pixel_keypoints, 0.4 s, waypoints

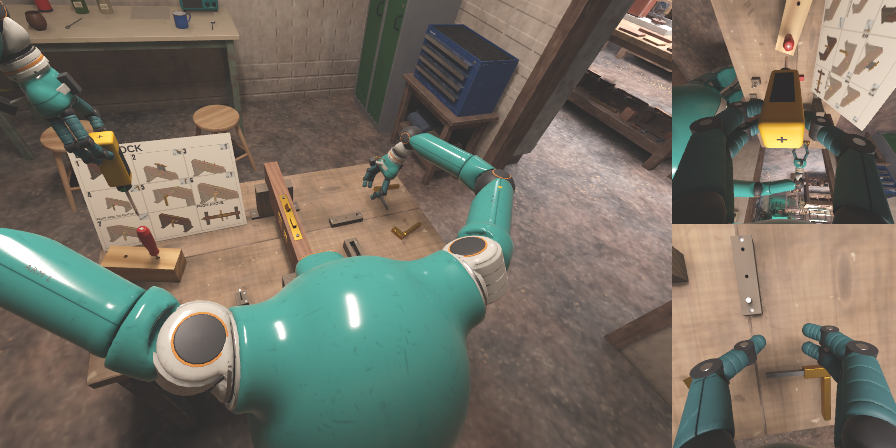R 125 -122 1144, -45 61 65, -28 -79 54, 40, tips 0 -29 145, 12 28 147, -12 28 146. L -447 -149 619, 19 60 77, -27 -73 63, 36, tips 0 26 145, 12 -28 147, -12 -26 147. Base. Camera 856, 11 -65 -75

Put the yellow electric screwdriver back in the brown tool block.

R563398556556443568549422569t500500500i500500500m500500500 L205382660257440621248459639t500475491i500521494m500518494 B500500500
